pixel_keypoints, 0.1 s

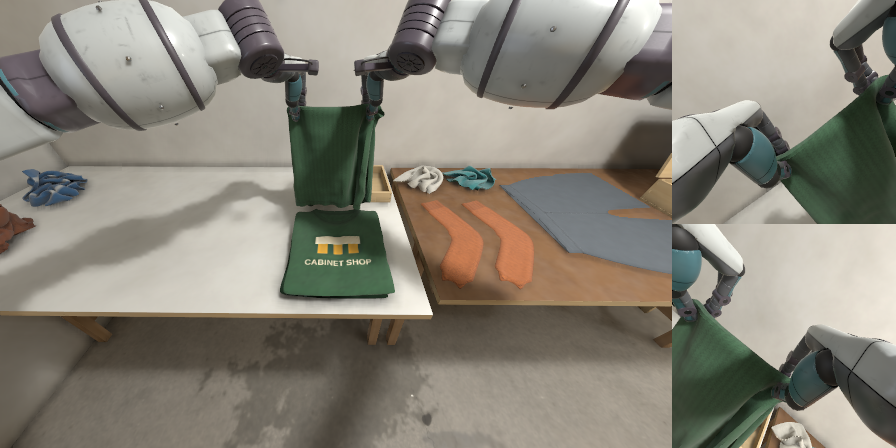R 92 -312 622, 0 41 91, -21 -89 41, 3, tips 26 40 154, 30 65 156, 3 61 155. L -102 -310 624, 0 41 91, -12 90 -41, 4, tips 17 -40 153, 29 -62 155, 10 -66 157. Base. Head 0 40. Camera 513, 0 -77 -64

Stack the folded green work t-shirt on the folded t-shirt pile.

R540270490534341496533335491t499537485i498471487m503488493 L453273491461342496462336491t509463486i499523489m497516491 B500500500
